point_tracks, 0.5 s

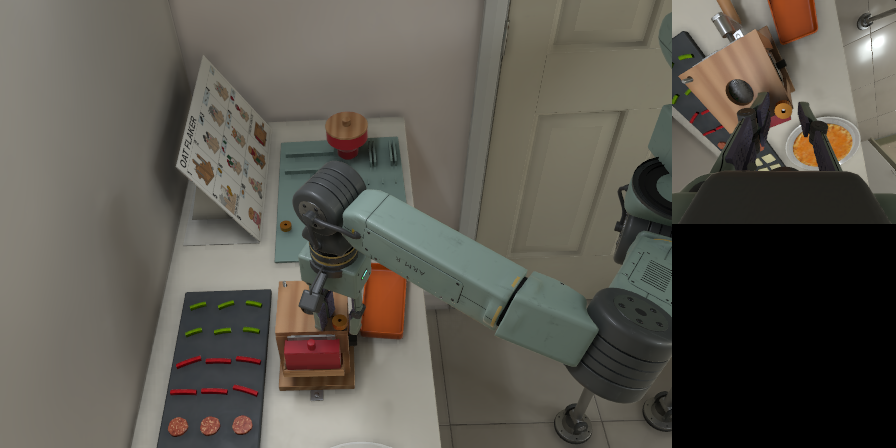R 5 137 997, 5 69 73, 90 28 -33, 36. Camera 1728, -5 -69 -73
0: (334.4, 263.8, 0.910)
1: (321.5, 310.1, 1.007)
2: (356.3, 322.6, 0.988)

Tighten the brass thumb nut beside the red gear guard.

0: (334.5, 264.2, 0.911)
1: (333.0, 319.8, 0.994)
2: (344.8, 313.4, 1.001)
